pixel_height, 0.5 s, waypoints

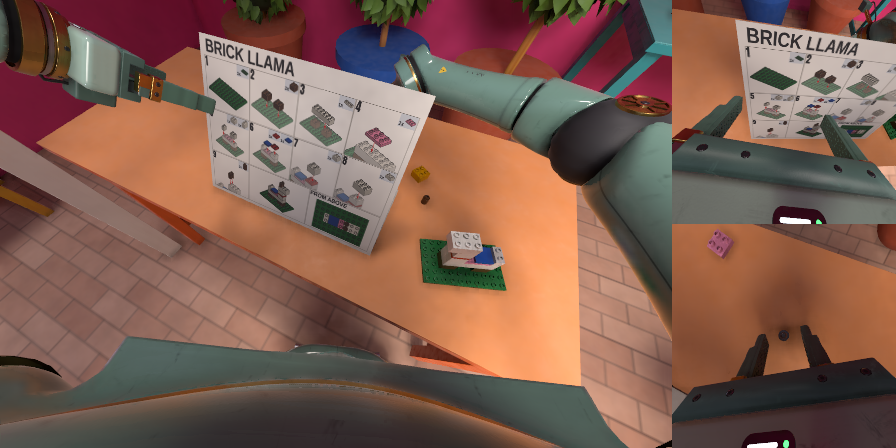R 129 419 532, -10 88 46, 99 2 17, 46. L -236 202 338, 41 71 57, 81 0 -58, 110. Base. Camera 453, 0 88 47, 100 0 0

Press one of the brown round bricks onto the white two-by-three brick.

R380128020500500500500 L178088251501501500500 B500500500
